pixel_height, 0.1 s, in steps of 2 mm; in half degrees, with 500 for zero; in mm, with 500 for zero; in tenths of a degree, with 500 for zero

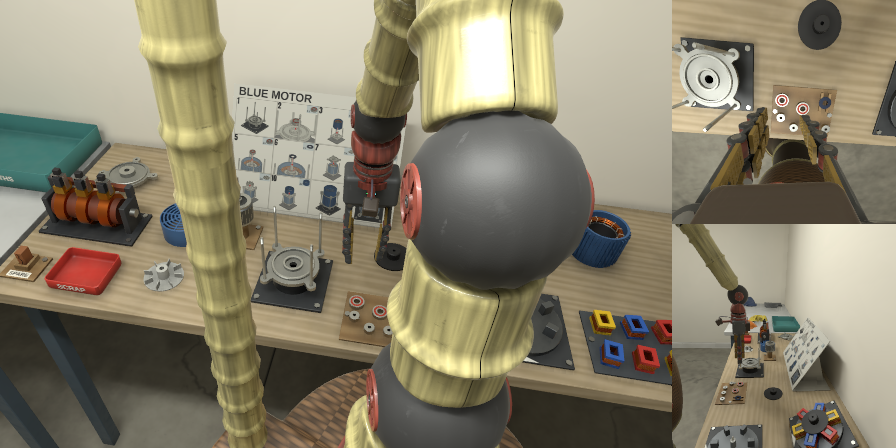R 79 649 667, 0 100 -1, 100 0 -4, 43. Base. Camera 1614, 3 66 75, 100 -4 0

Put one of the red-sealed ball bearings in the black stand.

R362267456501493500500
